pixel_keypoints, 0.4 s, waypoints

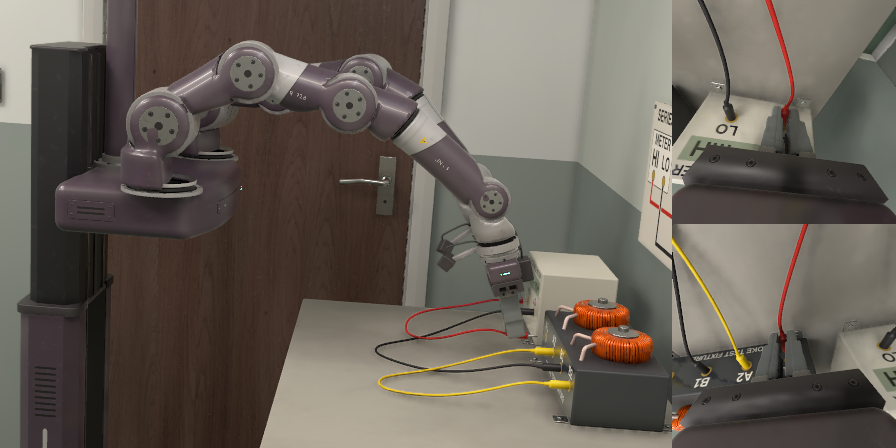R 295 172 1736, 22 96 18, 4 -20 98, 11. L 328 131 1956, 36 92 17, 4 -20 98, 11. Base. Camera 560, 6 -98 -20

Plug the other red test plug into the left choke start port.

R664552500677658503676652497 L661515500685600497686604502 B500500500
